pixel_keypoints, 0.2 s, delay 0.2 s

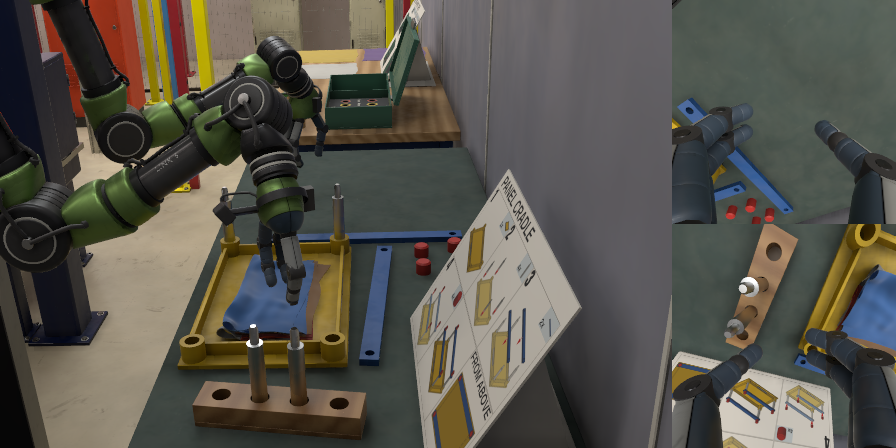R -68 80 1036, 4 92 40, -36 -36 86, 42, tips 0 -30 145, 12 29 147, -12 29 146. L -64 -153 1690, 4 92 40, 61 -34 72, 60, tips 0 39 145, 12 -38 146, -12 -38 147. Base. Camera 668, -4 -91 -40

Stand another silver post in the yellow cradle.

R451490453462633456452602455t500500500i500500500m500500500 L467316500483387501458404498t500500500i500499500m500500500
